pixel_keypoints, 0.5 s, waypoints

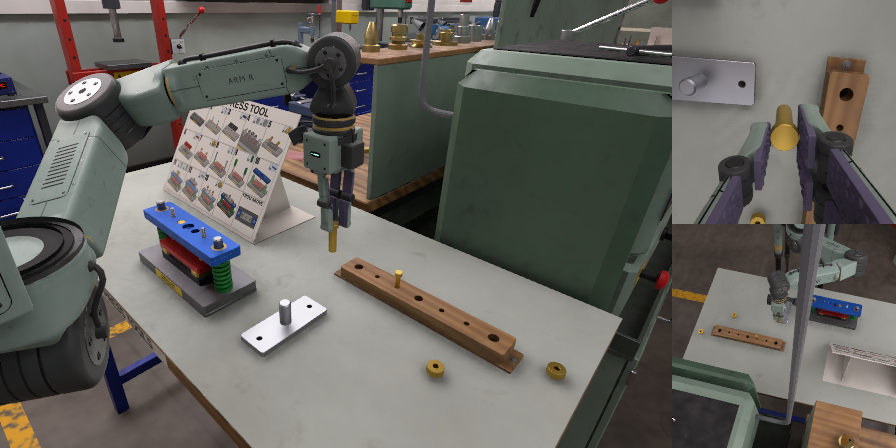R -5 -11 697, -1 88 48, 62 -37 69, 18. Base. Camera 485, 2 -88 -47

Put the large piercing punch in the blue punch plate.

R383339532387447536395442520 B500500500
